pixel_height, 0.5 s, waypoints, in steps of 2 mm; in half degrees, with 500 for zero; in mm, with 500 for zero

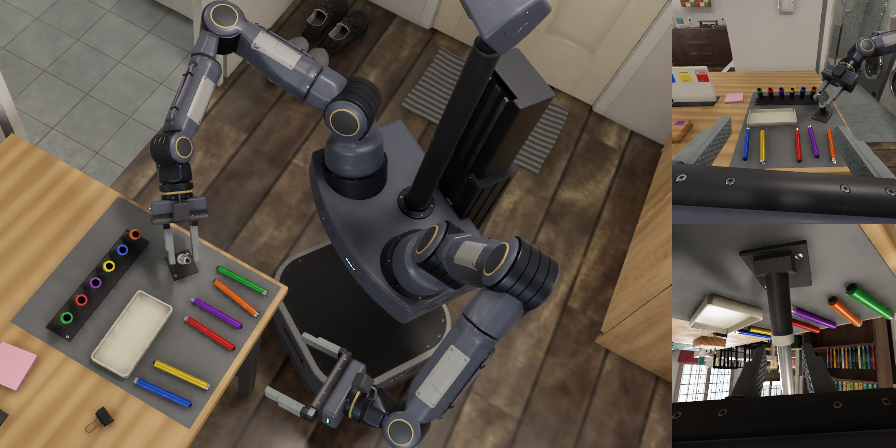R -133 1313 644, 17 55 -82, 96 11 27, 37. L 86 1173 377, -85 21 48, 51 9 86, 110. Camera 2201, 12 86 49, 99 -14 0

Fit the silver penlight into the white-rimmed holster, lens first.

R182243452500500500503 L290365514500500500500
